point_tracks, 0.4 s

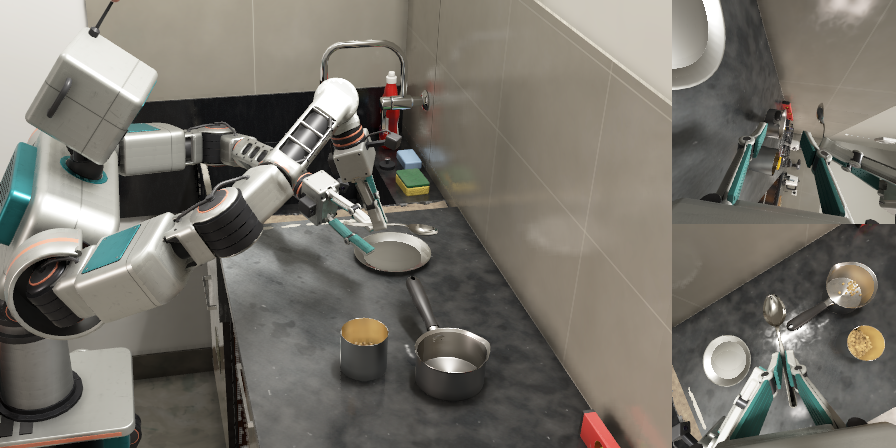R 85 -8 1928, 33 83 45, -12 51 -85, 8. L 64 25 2032, 67 54 -50, 9 -73 -68, 58. Camera 2001, 1 -87 -49
0: (358.6, 167.2, 1.874)
1: (378.3, 215.3, 1.940)
2: (377.1, 222.4, 1.916)
10: (327.4, 204.2, 2.092)
11: (367.6, 221.2, 2.006)
12: (363.6, 248.2, 2.058)

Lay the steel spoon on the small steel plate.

0: (356.4, 163.1, 1.988)
1: (374.7, 208.0, 2.056)
2: (375.2, 212.9, 2.039)
10: (302.6, 172.6, 2.158)
11: (345.6, 186.0, 2.082)
12: (341.1, 212.8, 2.134)
